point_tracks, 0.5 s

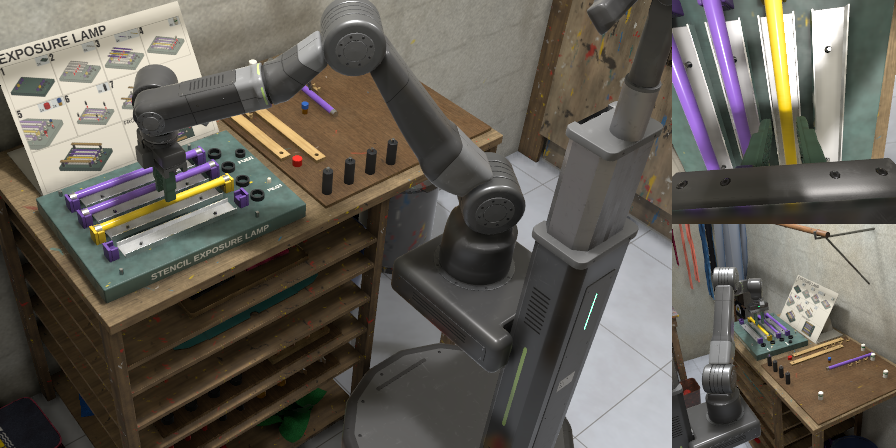R -328 -66 1644, -5 75 66, 58 56 -59, 27. Base. Camera 1135, 5 -76 -65
0: (159.5, 138.2, 1.565)
1: (159.1, 182.4, 1.658)
2: (170.3, 195.4, 1.631)
base: (0.000, 0.000, 0.000)

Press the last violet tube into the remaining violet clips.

0: (199.4, 107.6, 1.634)
1: (200.8, 152.0, 1.727)
2: (204.2, 163.7, 1.699)
